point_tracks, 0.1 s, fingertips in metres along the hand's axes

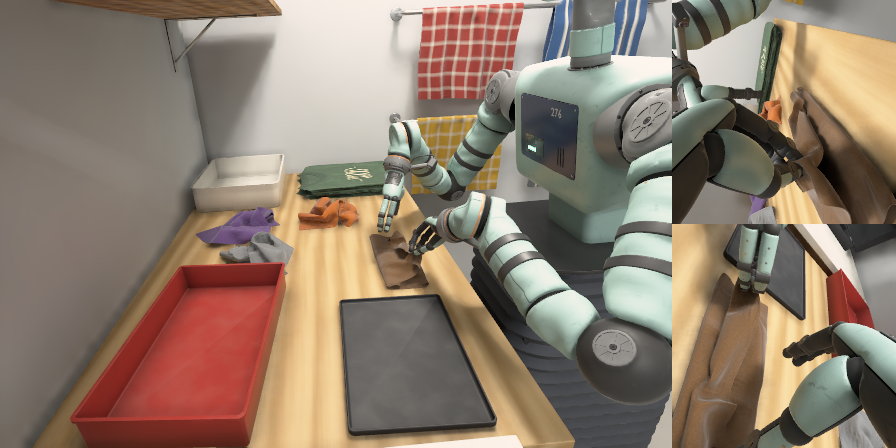R 130 -10 933, -6 89 45, -38 40 -84, 81, tips 13 -11 103, 18 87 105, 4 90 105. L 172 58 831, -48 70 53, 1 61 -79, 0, tips 13 -37 103, 19 -45 104, 4 -44 104. Base. Camera 1258, -5 -90 -43
0: (395.7, 171.3, 0.878)
1: (394.4, 211.0, 0.975)
2: (383.3, 227.3, 0.891)
3 thumb: (0.013, -0.011, 0.103)
4 index: (0.018, 0.087, 0.105)
5 middle: (0.004, 0.090, 0.105)
10: (451.3, 209.7, 0.767)
11: (416.2, 253.1, 0.823)
12: (414.6, 246.9, 0.839)
13 thumb: (0.013, -0.037, 0.103)
14 index: (0.019, -0.045, 0.104)
15 middle: (0.004, -0.044, 0.104)
base: (0.000, 0.000, 0.000)

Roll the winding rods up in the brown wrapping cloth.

0: (390.9, 171.5, 0.875)
1: (395.5, 211.5, 0.968)
2: (379.4, 227.9, 0.890)
4 index: (0.018, 0.089, 0.104)
5 middle: (0.004, 0.089, 0.105)
10: (450.2, 209.9, 0.765)
11: (415.4, 253.1, 0.822)
12: (413.9, 246.7, 0.838)
13 thumb: (0.016, -0.058, 0.092)
14 index: (0.016, -0.031, 0.098)
15 middle: (0.004, -0.038, 0.101)
